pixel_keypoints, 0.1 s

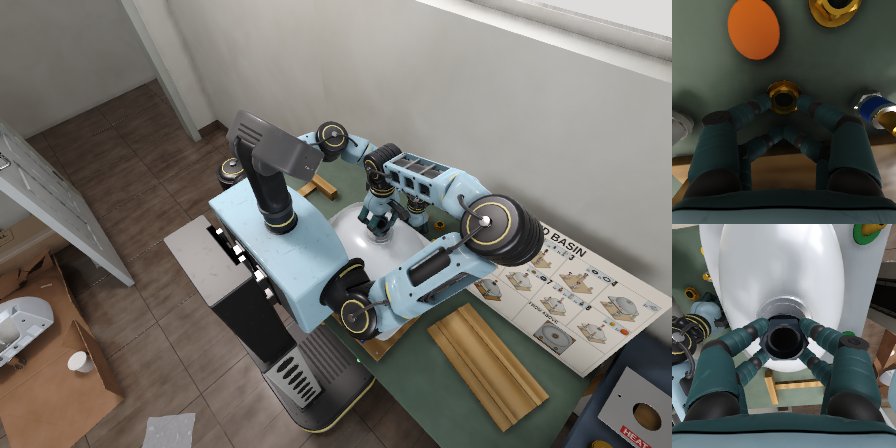R 119 -5 904, 7 58 81, -80 52 -30, 28, tips 19 -22 130, 19 22 131, -19 23 131, -19 -23 131. L 268 24 1191, 7 58 81, 55 66 -52, 22, tips 19 19 130, 19 -19 131, -19 -6 126, -19 5 126. Base. Camera 1013, -7 -58 -81

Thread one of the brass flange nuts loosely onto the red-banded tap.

R545452500548496491536497509t498524490i503459475m503459476r503541476 L578478501577513504571505497t500481492i500531485m500513493r500486492 B500500500
